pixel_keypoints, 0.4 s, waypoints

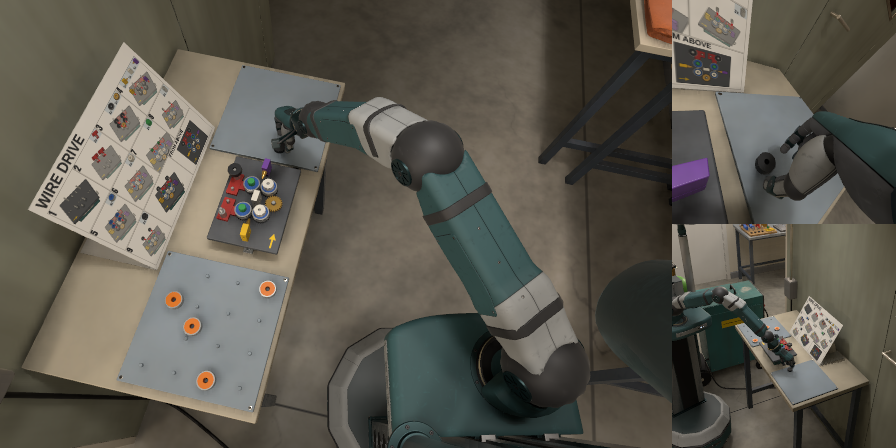R -136 -218 1085, -19 44 88, -39 -85 35, 26, tips 15 18 124, 15 75 125, 7 44 74. Base. Camera 1827, 5 -39 -92

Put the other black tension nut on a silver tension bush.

R446337531446391530441374527t500500500m500500500
